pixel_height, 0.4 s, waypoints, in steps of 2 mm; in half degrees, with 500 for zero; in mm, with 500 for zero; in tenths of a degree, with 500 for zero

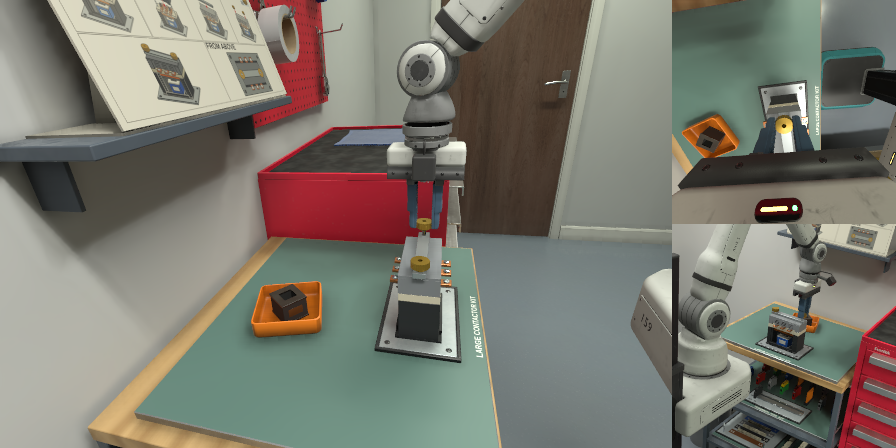R 126 236 532, 0 100 -1, 95 0 -30, 23. Base. Camera 1199, -3 40 92, 100 7 0

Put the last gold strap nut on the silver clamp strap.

R423223477500500500490
